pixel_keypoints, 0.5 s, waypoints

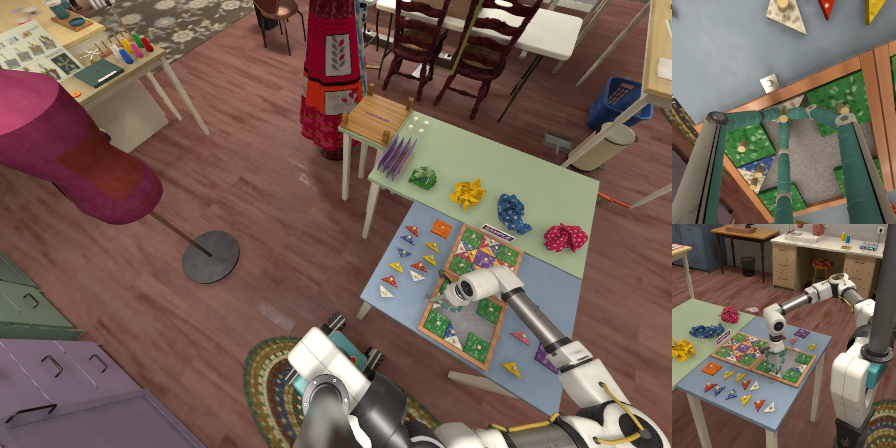R 413 307 964, 2 46 89, 100 -8 2, 8, tips 0 -11 199, 9 5 199, -9 5 199. Base. Camera 1036, -1 -46 -89

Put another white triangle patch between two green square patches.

R614606501597615501607614501t500498500i502502500m498501500 B500500500
